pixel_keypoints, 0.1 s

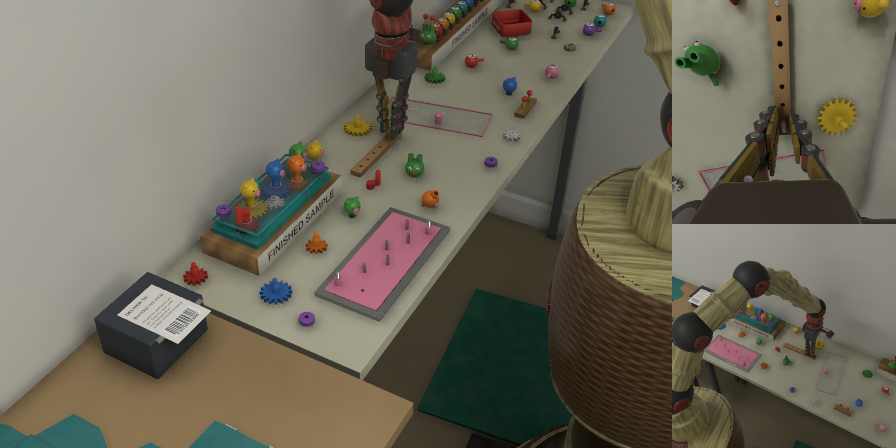R 110 -201 1687, 3 78 62, -86 -30 42, 15. Base. Camera 931, -2 -78 -62

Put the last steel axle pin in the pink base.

R554274502561357502546350502 B500500500
